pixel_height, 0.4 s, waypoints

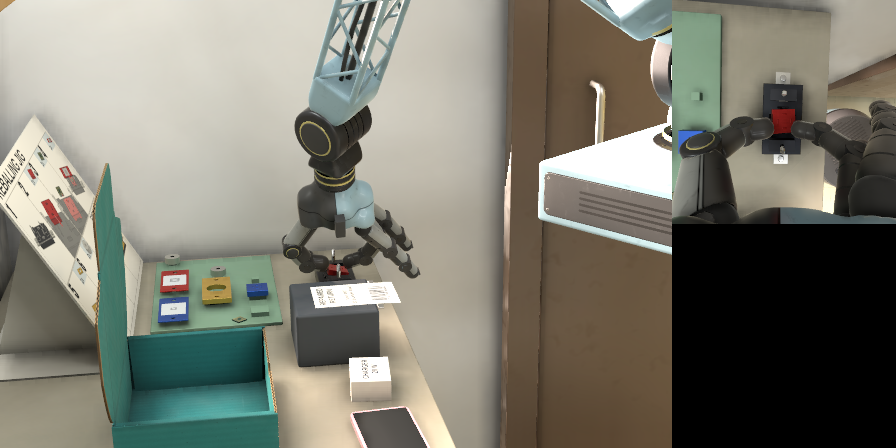R -16 605 1634, -1 91 41, 99 -4 10, 20, tips 0 -24 158, 30 113 166, 0 19 159, -30 113 166. Camera 642, -1 31 95, 100 3 0

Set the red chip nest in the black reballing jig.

R336265036498502494496t500502500i500500500m500498500r500500500
